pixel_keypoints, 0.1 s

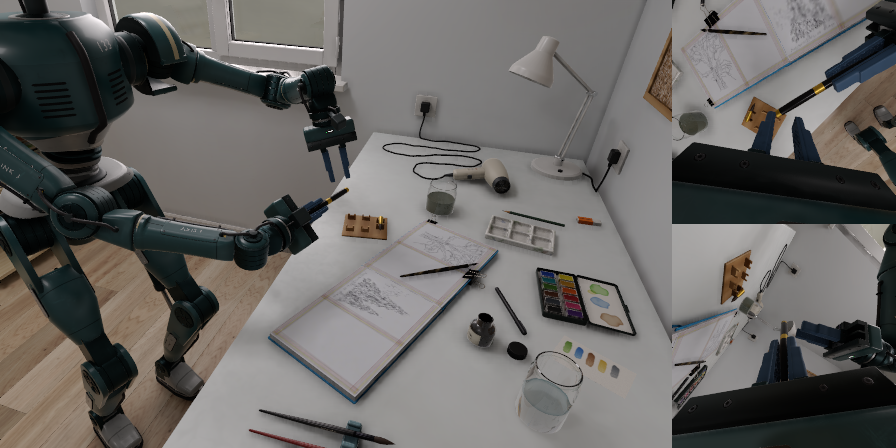R -36 -38 944, 58 -41 70, -57 -82 -1, 10. L 7 -114 992, 22 89 39, -97 25 -2, 25. Base. Camera 1368, 3 -85 -53

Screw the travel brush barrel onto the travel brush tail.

R445509496485479493478471499 L493347509497426503514417518
